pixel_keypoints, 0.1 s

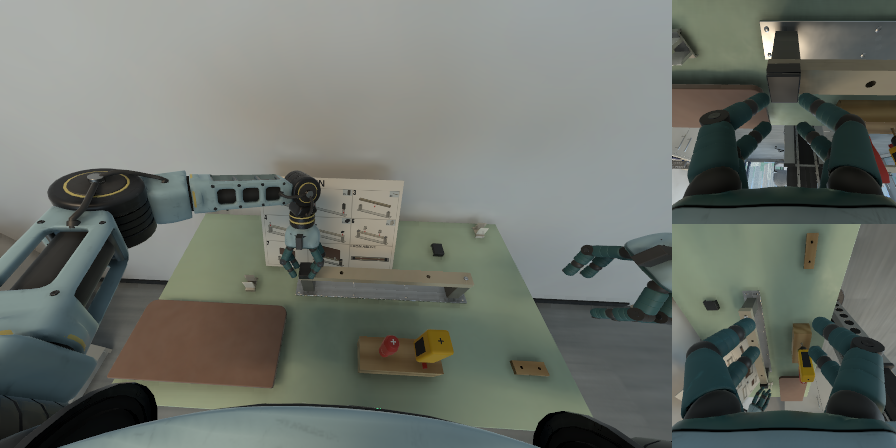R 441 114 381, -17 61 77, -5 78 -63, 58, tips 18 -37 130, 19 37 131, -19 37 131, -19 -37 131. L -85 118 590, -4 89 45, 100 6 -3, 29, tips 19 23 131, 19 -23 131, -19 -22 132, -19 23 131. Base. Camera 680, 0 -63 -78

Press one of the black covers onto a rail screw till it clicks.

R852546499741566504774637495t500500500i500500500m500500500r500500500 L466506500474566500460564500t500496499i500506499m500506499r500494499 B500500500
